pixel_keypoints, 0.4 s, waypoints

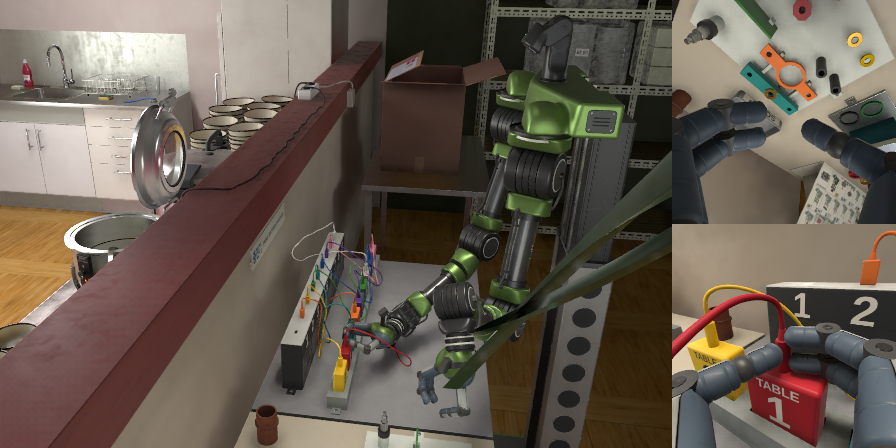R 25 327 1743, -93 7 -36, -35 -42 84, 3, tips 0 -10 126, 12 9 131, -12 11 131. L 208 389 1301, -33 89 33, 51 46 -73, 26, tips 0 22 130, 12 -21 131, -12 -21 131. Base. Camera 1097, 1 -92 -39

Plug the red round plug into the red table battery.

R557635510524662506518648513t500491502i500512500m500509500 L620705500603784502592765498t500501501i500500500m500501500 B500500500
